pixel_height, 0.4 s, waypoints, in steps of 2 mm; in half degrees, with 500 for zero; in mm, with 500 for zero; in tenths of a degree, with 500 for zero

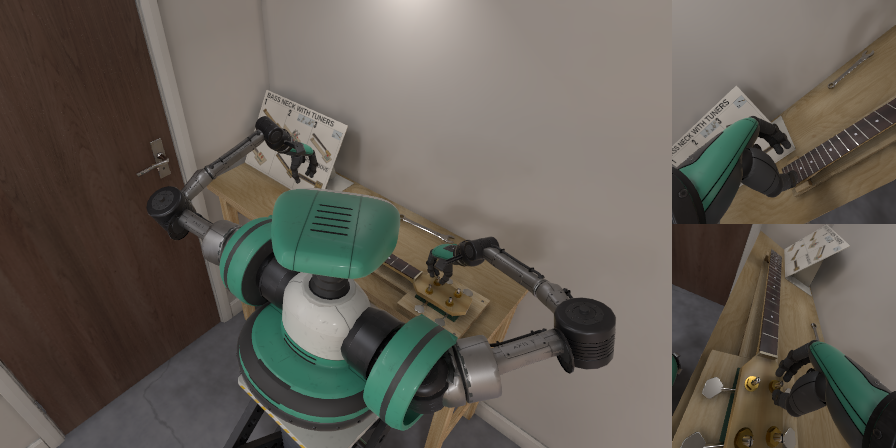R 286 952 876, 0 100 1, -44 -1 90, 18, tips 15 30 124, 24 63 125, 6 63 126, -10 40 66, -22 39 60. L -100 810 1164, -1 100 -1, -68 -1 -73, 33, tips 15 -23 124, 23 -71 125, 6 -71 125, -10 -40 66, -21 -39 60. Base. Camera 1890, 0 65 76, 100 0 0

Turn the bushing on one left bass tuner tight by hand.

R439276468500408500501t500500500i500500500m500500500r500500500l500500500 L303175540500500500501t500500500i500500499m500500500r500500500l500500500 B500500500
